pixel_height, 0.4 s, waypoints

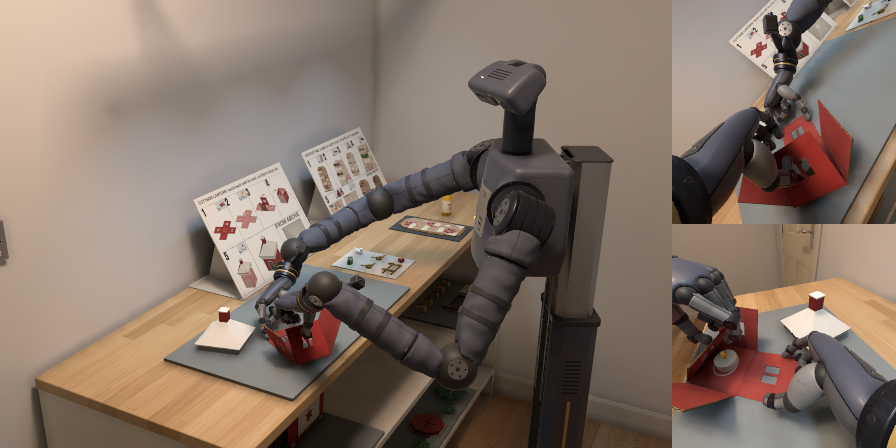R -137 881 1618, 30 76 -57, -88 -1 -48, 44, tips 20 6 125, 18 85 126, 6 44 63, -10 42 56, -22 41 51. L -92 832 1536, -12 97 20, 52 23 -82, 17, tips 17 -25 107, 17 -70 108, 6 -43 74, -10 -40 66, -21 -39 60. Camera 903, 0 35 94, 100 0 0

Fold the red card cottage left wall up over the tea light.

R281334011502500498485t498531496i500472495m500500500r500500500l500500500 L294330063502500502501t500500500i500499500m500500500r500500500l501500500
